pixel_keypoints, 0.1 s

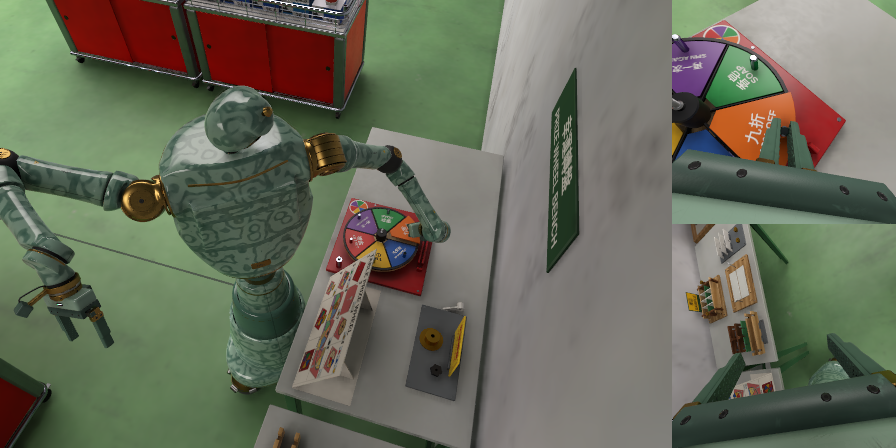R -551 254 1032, 19 90 39, -89 -1 45, 110. L 298 7 1749, -18 -8 98, 97 -19 17, 11. Base. Camera 1501, 2 -59 -81

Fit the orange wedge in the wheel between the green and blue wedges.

R232601500 L589505500580501499574503501 B500500500
